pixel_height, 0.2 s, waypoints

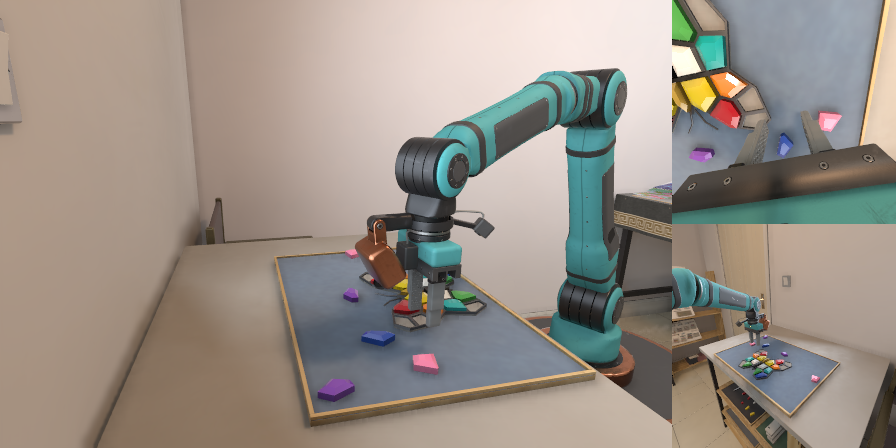R 137 295 579, 0 100 1, 31 0 -95, 46. Camera 355, 0 26 97, 100 0 0

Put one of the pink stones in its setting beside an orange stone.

R434330058499514500500
